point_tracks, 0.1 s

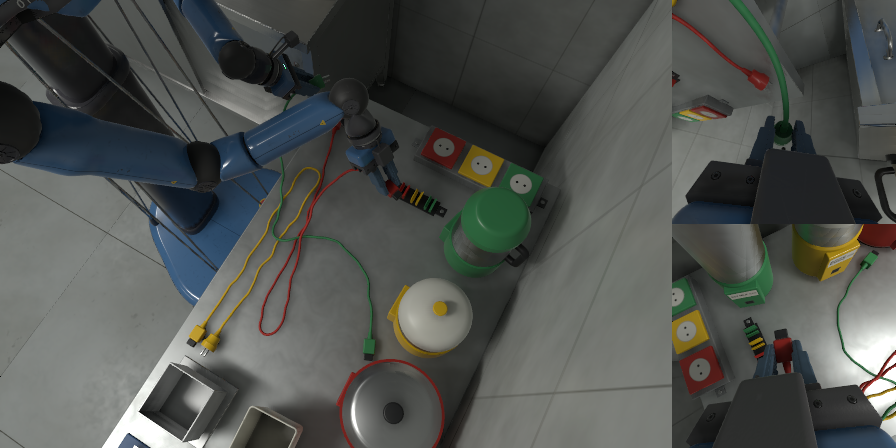R 112 -86 1117, 39 67 62, -73 64 -23, 25. L -63 -332 1235, 63 2 78, -38 -87 32, 27. Base. Camera 1174, -4 -33 -94
0: (367.2, 140.0, 1.042)
1: (394.1, 176.6, 1.122)
2: (379.5, 189.5, 1.112)
10: (272.3, 71.6, 1.142)
11: (305.2, 76.3, 1.242)
12: (312.2, 91.7, 1.227)
base: (0.000, 0.000, 0.000)

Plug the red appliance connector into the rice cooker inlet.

0: (370.6, 153.6, 1.033)
1: (389.3, 197.4, 1.108)
2: (376.9, 203.5, 1.103)
10: (272.3, 71.7, 1.141)
11: (306.4, 79.1, 1.239)
12: (310.9, 88.9, 1.230)
